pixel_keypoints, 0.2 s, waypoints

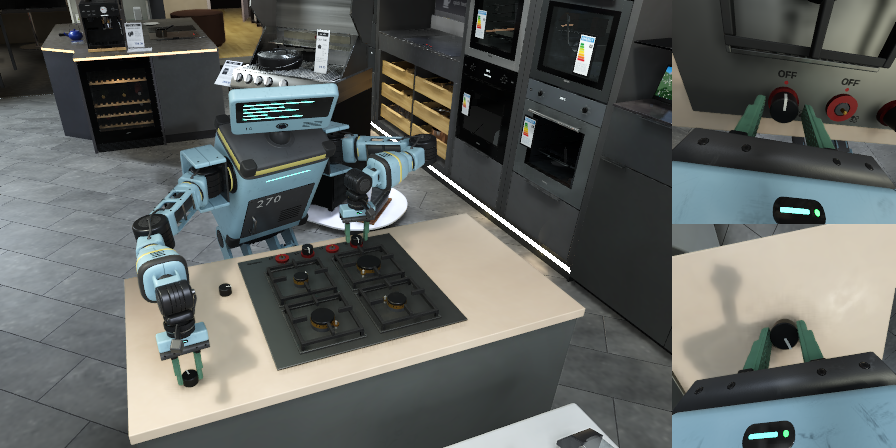R -348 362 1236, 7 94 32, -91 20 -37, 35. L 70 46 1765, -1 88 48, -97 12 -22, 51. Base. Camera 1812, 0 -87 -49

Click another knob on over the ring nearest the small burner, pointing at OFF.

R346651497364712496344722498 L521466497510515497530512498 B500500500
